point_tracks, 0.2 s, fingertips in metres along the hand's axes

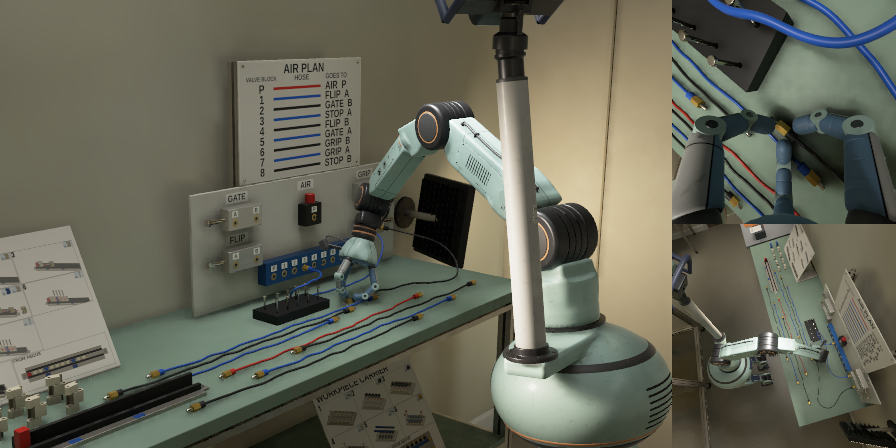R 29 182 2190, -25 96 -12, 55 24 80, 23, tips 0 -19 133, 17 10 133, -17 9 132. Base. Camera 659, 1 -98 -21
0: (358.8, 249.9, 2.204)
1: (342.0, 295.8, 2.173)
2: (351.5, 298.9, 2.207)
3 thumb: (0.000, -0.019, 0.133)
4 index: (0.017, 0.010, 0.133)
5 middle: (-0.017, 0.009, 0.132)
base: (0.000, 0.000, 0.000)

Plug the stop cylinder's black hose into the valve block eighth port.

0: (354.7, 249.2, 2.222)
1: (336.6, 293.6, 2.185)
2: (345.9, 297.7, 2.219)
4 index: (0.017, 0.010, 0.132)
5 middle: (-0.017, 0.010, 0.132)
